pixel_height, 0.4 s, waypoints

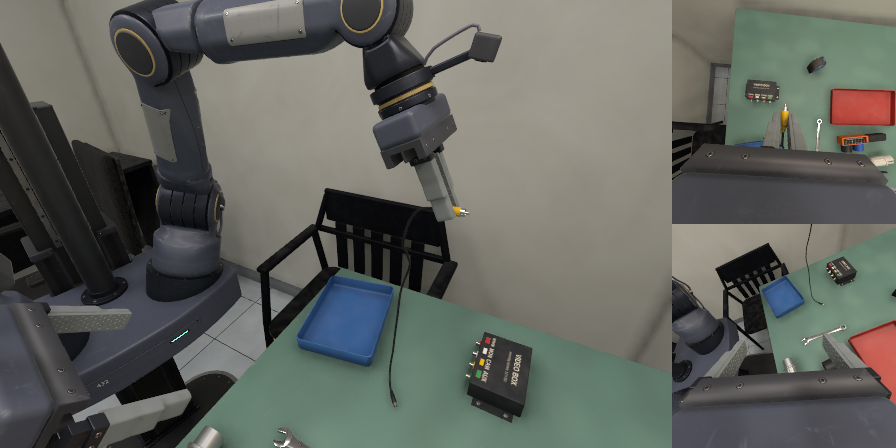R -199 260 216, 42 64 65, 72 20 -66, 110. L 119 190 358, 35 91 -23, -52 -1 -85, 9. Camera 539, -3 50 87, 100 6 0

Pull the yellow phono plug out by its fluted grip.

R141357279500500500500 L406137431498501501491
